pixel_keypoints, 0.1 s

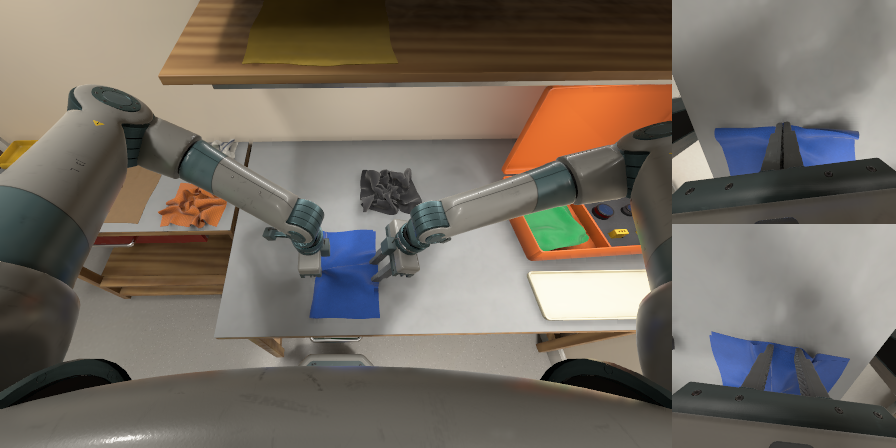R 110 126 768, -32 50 81, 3 85 -52, 39. L -52 130 769, 5 53 85, -2 -85 53, 2. Base. Head 0 58. Camera 1536, 0 -53 -85

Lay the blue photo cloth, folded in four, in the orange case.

R561540495537551499541585493 L475541502480565499480572505 B500500500 E499500
